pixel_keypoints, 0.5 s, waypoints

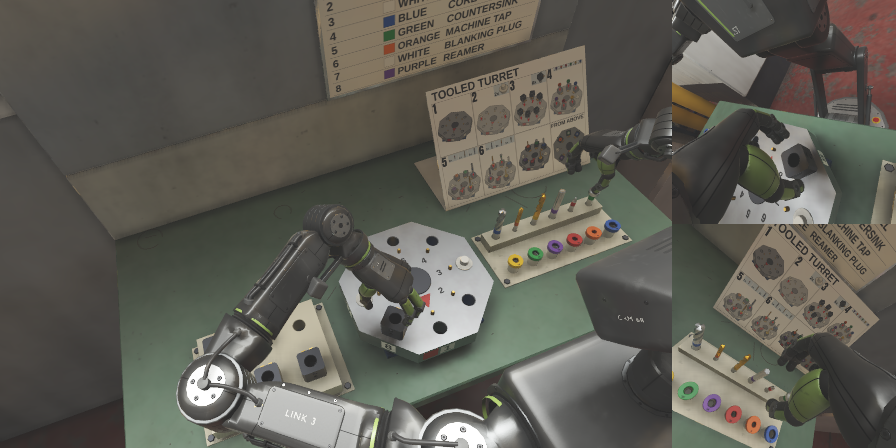R 510 -95 952, 10 63 77, -34 -71 62, 48, tips 15 15 124, 24 78 125, 6 78 125, -10 40 66, -22 39 59. L 96 159 858, 9 62 78, -92 -24 30, 60, tips 15 -9 125, 24 -84 126, 6 -84 126, -10 -41 63, -21 -39 59. Base. Camera 929, -10 -62 -78

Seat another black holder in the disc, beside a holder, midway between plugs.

R767361499758446499736414499t500500500i500500500m500500500r500500500l501500500 L489614481475666470519658496t500500500i500500500m500500500r500501502l500500500 B500500500
